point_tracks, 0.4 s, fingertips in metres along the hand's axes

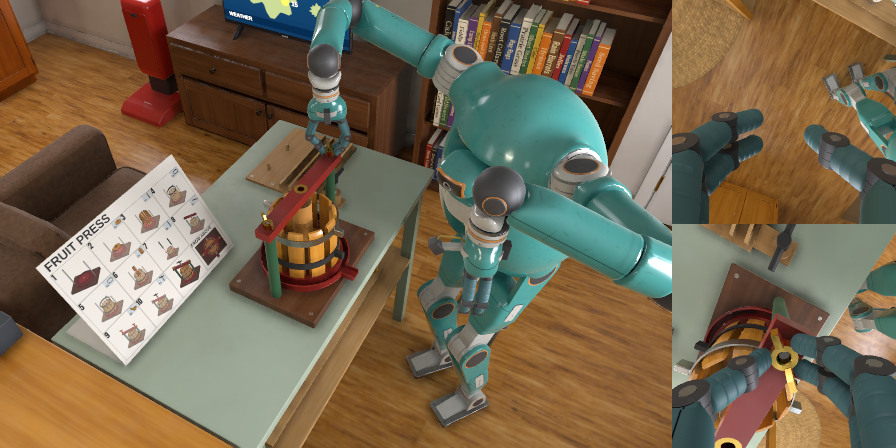R -16 -187 1370, 4 70 71, 100 -6 -1, 15, tips 0 -18 146, 12 13 146, -12 15 146. L 225 119 951, -1 70 71, 12 -71 70, 32, tips 0 25 146, 12 -24 146, -12 -24 147. Base. Camera 1129, 0 -70 -71
0: (325.9, 105.0, 1.285)
1: (321.5, 147.1, 1.370)
2: (335.7, 146.3, 1.370)
3 thumb: (0.000, -0.018, 0.146)
4 index: (0.012, 0.013, 0.146)
5 middle: (-0.012, 0.015, 0.146)
10: (481.3, 245.4, 0.865)
11: (466.5, 281.1, 0.969)
12: (468.0, 305.2, 0.933)
13 thumb: (0.000, 0.025, 0.146)
14 index: (0.012, -0.024, 0.146)
15 middle: (-0.012, -0.024, 0.147)
base: (0.000, 0.000, 0.000)

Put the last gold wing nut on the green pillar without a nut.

0: (328.6, 102.1, 1.287)
1: (315.7, 144.6, 1.372)
2: (345.0, 143.3, 1.372)
3 thumb: (0.000, -0.037, 0.145)
4 index: (0.012, 0.033, 0.146)
5 middle: (-0.012, 0.033, 0.146)
10: (481.4, 245.3, 0.866)
11: (466.5, 281.1, 0.969)
12: (468.0, 305.2, 0.933)
14 index: (0.012, -0.024, 0.147)
